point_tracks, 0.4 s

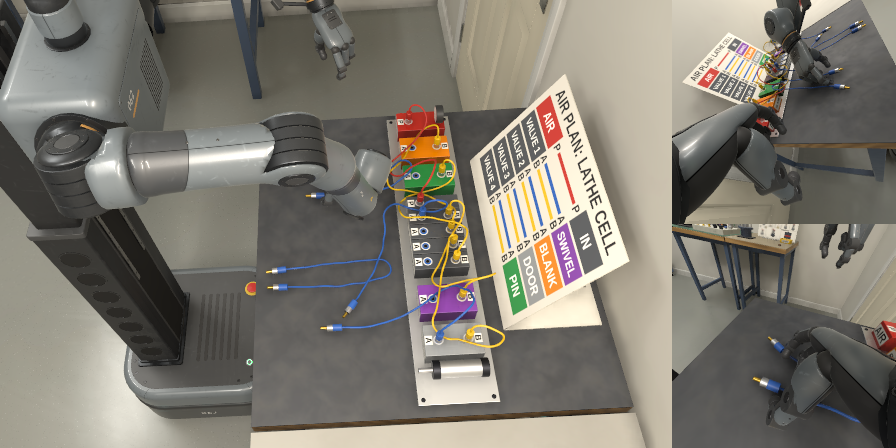R -27 -83 1384, -41 56 72, 1 -78 62, 39, tips 17 8 115, 27 84 117, 6 44 75, -13 40 66. L -6 -374 1441, 5 53 85, -59 -67 45, 39, tips 17 -8 116, 27 -85 117, 6 -44 75, -13 -40 66. Base. Camera 1137, -5 -54 -84
0: (345.5, 152.5, 1.298)
1: (323.0, 196.6, 1.365)
2: (323.6, 177.0, 1.402)
3: (0.017, 0.008, 0.115)
4: (0.027, 0.084, 0.117)
5: (0.006, 0.044, 0.075)
6: (-0.013, 0.040, 0.066)
10: (329.8, 24.0, 1.340)
11: (325.3, 58.0, 1.455)
12: (340.1, 71.8, 1.428)
13: (0.017, -0.008, 0.116)
14: (0.027, -0.085, 0.117)
15: (0.006, -0.044, 0.075)
16: (-0.013, -0.040, 0.066)
base: (0.000, 0.000, 0.000)

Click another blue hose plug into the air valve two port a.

0: (344.0, 156.8, 1.302)
1: (321.8, 200.7, 1.370)
2: (322.2, 181.0, 1.407)
10: (329.7, 24.1, 1.340)
11: (325.1, 58.0, 1.455)
12: (340.1, 71.9, 1.428)
14: (0.027, -0.085, 0.118)
